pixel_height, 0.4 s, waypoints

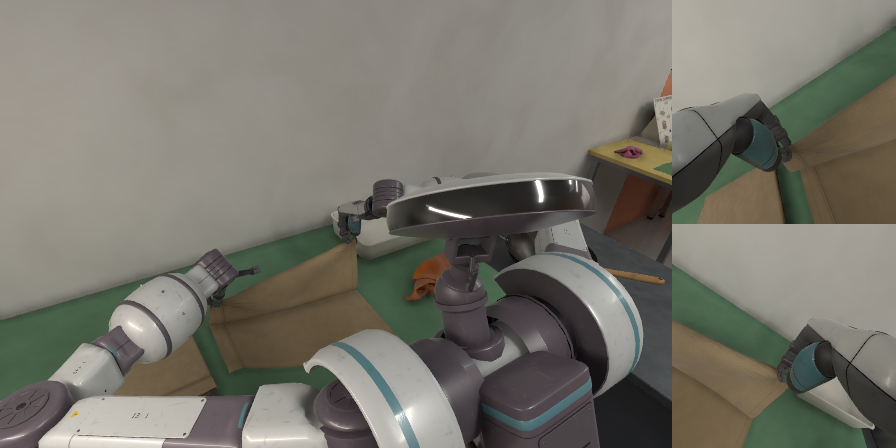R 58 746 1121, -6 99 12, -52 -14 85, 0, tips 23 57 151, 27 69 155, 5 63 153. L -319 836 932, -6 99 11, 51 13 -85, 0, tips 22 -50 152, 29 -71 155, 5 -69 154. Base. Camera 962, 1 53 85, 100 -3 0

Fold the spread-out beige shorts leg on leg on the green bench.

R349239215500500500500t502523489i502479491m501494496 L214300126501500501500t503472488i501522491m501509495
